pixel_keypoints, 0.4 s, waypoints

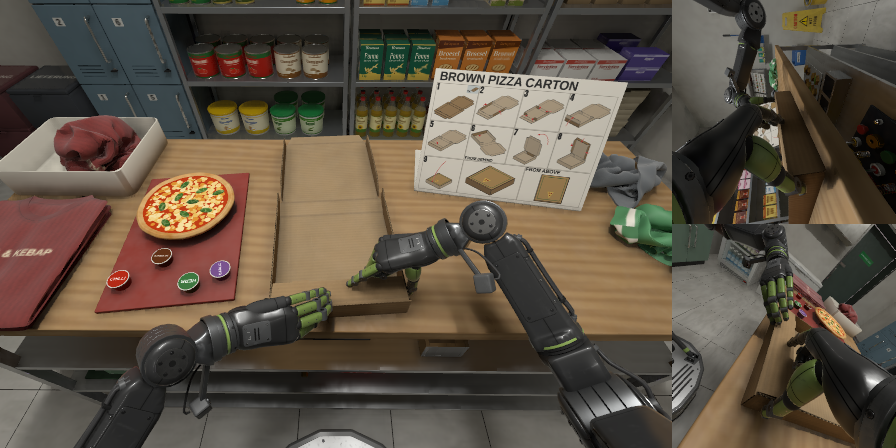R 85 122 598, -25 67 70, -97 -17 -18, 72, tips 15 -13 122, 15 106 123, 6 43 75, -10 40 66, -21 39 60. L -74 152 572, 25 -20 95, -97 -3 25, 96, tips 15 13 122, 21 -100 126, 4 -106 125, -13 -107 121, -28 -105 102. Base. Head 0 49. Camera 577, 0 -66 -75

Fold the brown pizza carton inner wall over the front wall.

R567534501561596497524588503t503505501i501492503m500500500r500500500l500500501 L430675500433618497486624503t502494501i499507501m500500500r500500500l499500500 B500500500 E501499
